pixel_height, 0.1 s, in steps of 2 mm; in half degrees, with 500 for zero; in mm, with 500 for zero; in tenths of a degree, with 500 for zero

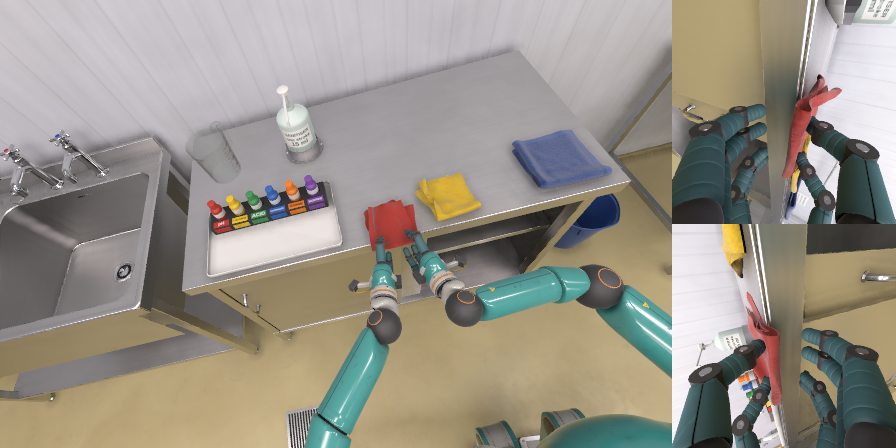R 57 777 389, -35 37 86, 6 93 -37, 39, tips 0 -29 145, 12 27 147, -12 27 147. L -15 776 377, 4 37 93, -7 -93 37, 38, tips 0 28 145, 12 -27 146, -12 -27 146. Base. Camera 1665, -15 85 51, 98 18 0

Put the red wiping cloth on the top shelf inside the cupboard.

R410242444505500500485t500506498i500496499m500495499 L382249445504500500495t500495499i500504500m500504500 B500500500
